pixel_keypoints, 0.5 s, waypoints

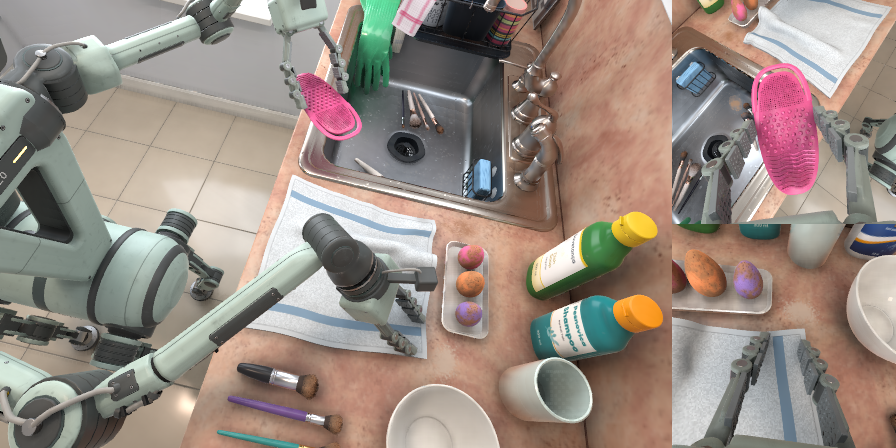R 118 168 570, 51 60 62, -37 80 -47, 40. L -27 -243 665, 27 85 45, -83 44 -34, 77. Camera 591, 11 -47 -88

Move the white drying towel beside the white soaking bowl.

R531639467571662472560718471 L464197500464315502504292497
